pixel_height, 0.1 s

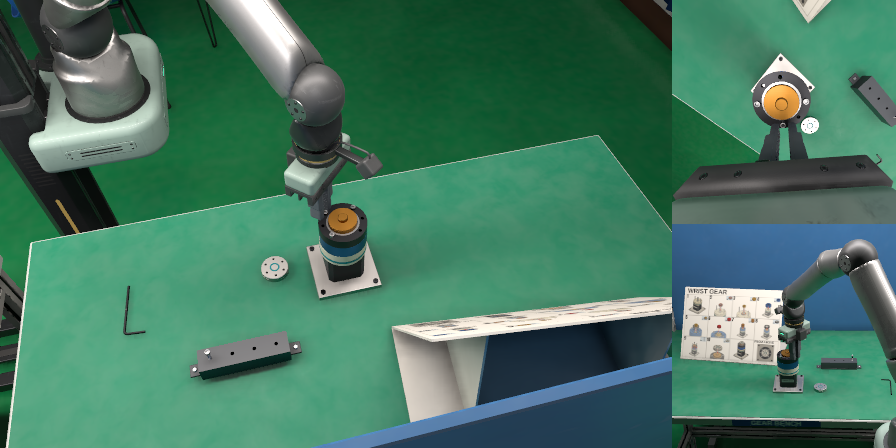R -34 680 558, 0 100 0, -50 0 -87, 12. Camera 827, -1 79 61, 100 2 0

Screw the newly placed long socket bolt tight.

R319207146500446500500
